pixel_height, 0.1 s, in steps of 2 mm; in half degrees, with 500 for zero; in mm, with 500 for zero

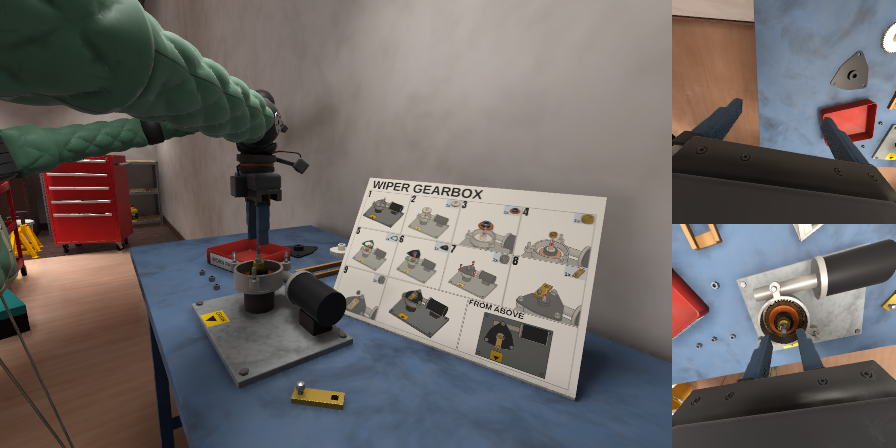R -144 163 606, 0 100 0, 58 0 -82, 34. L -259 59 1185, 0 100 0, 44 0 -90, 110. Camera 1183, 1 22 98, 100 -3 0

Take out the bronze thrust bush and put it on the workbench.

R256242503500500500500 L262164562500500500500
